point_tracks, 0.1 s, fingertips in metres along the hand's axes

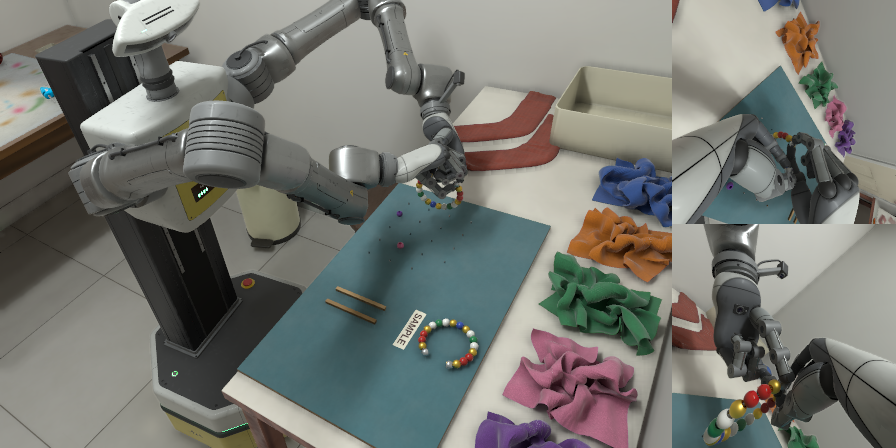R 245 -78 1074, 74 54 41, 66 -70 -28, 0, tips 18 39 122, 19 63 124, 7 47 74, -10 43 65. L 205 -105 1086, -44 67 -60, -63 -70 -33, 1, tips 17 -38 134, 17 -63 135, 7 -49 68, -11 -47 60. Camera 786, -11 -75 -65
0: (416.3, 149.0, 1.025)
1: (452.7, 187.8, 1.077)
2: (459.9, 180.7, 1.071)
3 thumb: (0.018, 0.039, 0.122)
4 index: (0.019, 0.063, 0.124)
5 middle: (0.007, 0.047, 0.074)
6 ring: (-0.010, 0.043, 0.065)
10: (453.2, 137.8, 1.157)
11: (432.4, 167.8, 1.082)
12: (438.3, 175.5, 1.089)
13 thumb: (0.017, -0.038, 0.134)
14 index: (0.017, -0.063, 0.135)
15 middle: (0.007, -0.049, 0.068)
16 ring: (-0.011, -0.047, 0.060)

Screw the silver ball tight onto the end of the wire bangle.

0: (415.6, 149.9, 1.026)
1: (452.2, 188.2, 1.079)
2: (459.8, 182.1, 1.070)
3 thumb: (0.018, 0.046, 0.120)
4 index: (0.020, 0.057, 0.121)
5 middle: (0.007, 0.047, 0.072)
6 ring: (-0.010, 0.044, 0.063)
10: (453.2, 137.8, 1.157)
11: (432.5, 168.0, 1.082)
12: (438.1, 175.2, 1.089)
13 thumb: (0.024, -0.054, 0.129)
14 index: (0.020, -0.046, 0.128)
